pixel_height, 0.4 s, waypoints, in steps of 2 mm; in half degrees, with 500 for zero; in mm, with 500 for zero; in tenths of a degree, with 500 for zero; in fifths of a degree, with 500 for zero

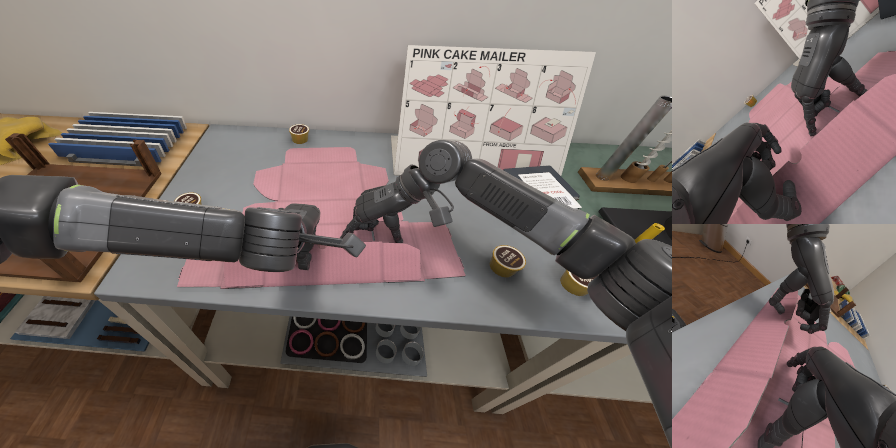R 77 493 402, -1 100 2, -100 -1 4, 73, tips 15 -13 123, 15 105 124, 7 43 75, -10 40 66, -22 39 60. L -47 465 360, 1 99 13, -12 13 -98, 27, tips 17 -18 106, 16 -75 108, 6 -44 74, -9 -40 66, -21 -39 59. Base. Head -3 39. Camera 1265, 1 74 67, 100 -1 0

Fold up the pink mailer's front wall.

R370246376498500499485t512522505i503486503m500500500r500500500l500500500 L286266403499502500498t498497499i499500500m500500499l499500501 B500500500
